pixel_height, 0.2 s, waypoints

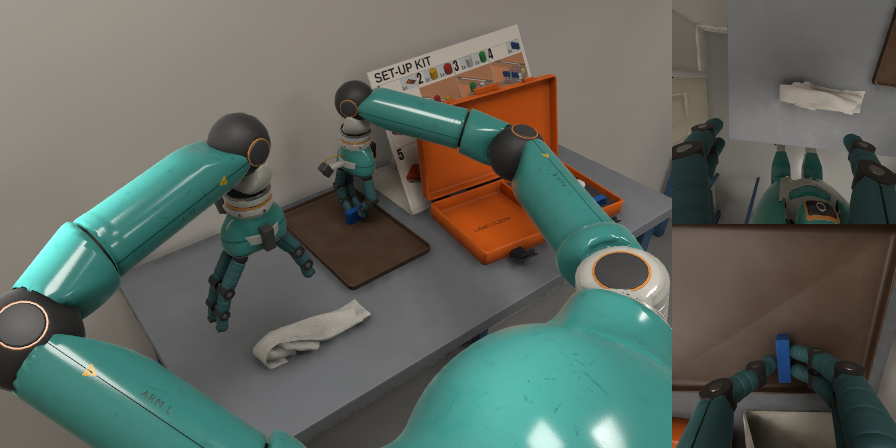R 7 710 1005, -1 100 0, -62 0 79, 13, tips 0 -15 146, 12 14 147, -12 15 147. L -130 574 617, 0 100 0, 79 0 62, 126, tips 0 75 145, 12 -74 147, -12 -74 147. Base. Camera 744, -3 60 80, 100 5 0

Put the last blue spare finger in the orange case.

R356206034500500500489t500509497i500493498m500493498 L263291170
